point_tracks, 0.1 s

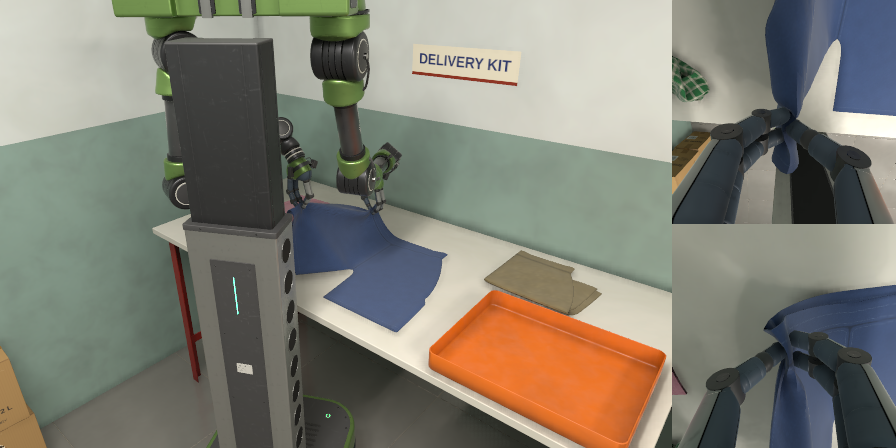R 137 -57 1957, 2 90 43, 74 28 -62, 1, tips 0 -6 146, 12 13 146, -12 13 147. L -113 -65 1654, 2 90 43, 74 28 -61, 0, tips 0 10 144, 12 -3 146, -12 -4 147. Base. Camera 1704, -2 -90 -43
0: (371.4, 178.2, 1.906)
1: (369.0, 207.2, 1.964)
2: (373.4, 208.7, 1.951)
3: (0.000, -0.006, 0.146)
4: (0.012, 0.013, 0.146)
5: (-0.012, 0.013, 0.147)
10: (297.9, 167.2, 1.602)
11: (302.0, 203.5, 1.648)
12: (297.6, 201.9, 1.660)
13: (0.000, 0.010, 0.144)
14: (0.012, -0.003, 0.146)
15: (-0.012, -0.004, 0.147)
base: (0.000, 0.000, 0.000)

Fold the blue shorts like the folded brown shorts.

0: (371.5, 178.2, 1.906)
1: (369.2, 207.3, 1.963)
2: (373.3, 208.6, 1.951)
3: (0.000, 0.022, 0.128)
4: (0.012, -0.008, 0.137)
5: (-0.012, -0.010, 0.136)
10: (298.1, 167.1, 1.601)
11: (302.3, 203.4, 1.647)
12: (297.9, 201.9, 1.659)
13: (0.000, -0.013, 0.131)
14: (0.012, 0.015, 0.136)
15: (-0.012, 0.015, 0.136)
